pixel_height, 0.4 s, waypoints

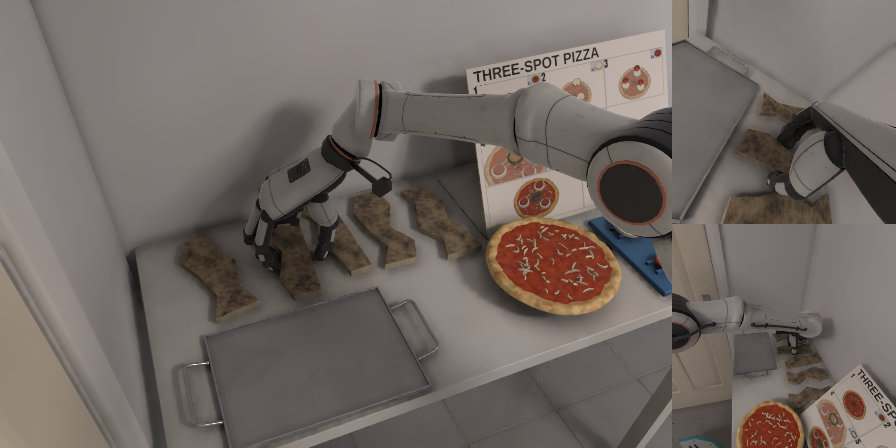R -77 705 691, -1 100 0, -98 -1 -18, 59, tips 22 26 176, 34 107 178, 9 107 178, -14 57 94, -30 55 85. Base. Camera 726, -1 68 74, 100 1 0

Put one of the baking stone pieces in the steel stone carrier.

R295253021500500500492t500504500i500495500m500495500r500500500l501500500
